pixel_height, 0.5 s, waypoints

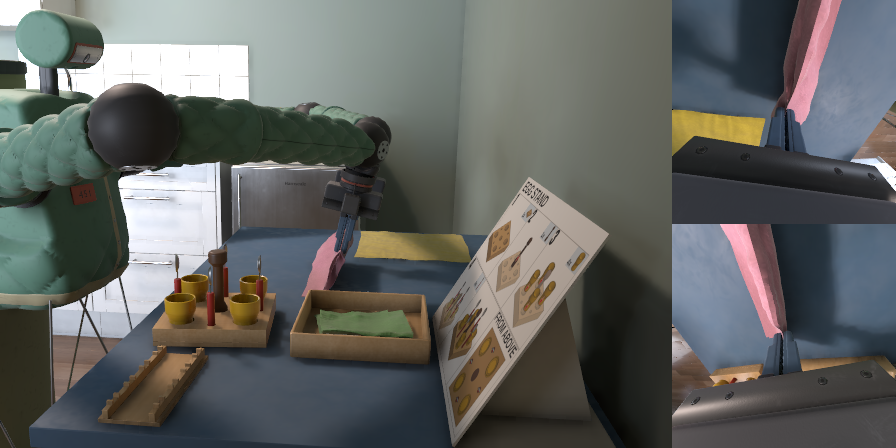R 16 323 1242, -21 98 2, 97 21 -10, 2. L 37 323 1438, -21 98 2, -97 -21 10, 2. Base. Camera 419, 0 22 98, 100 -2 0

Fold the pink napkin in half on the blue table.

R361258072501500510498 L367234073501500509498 B500500500
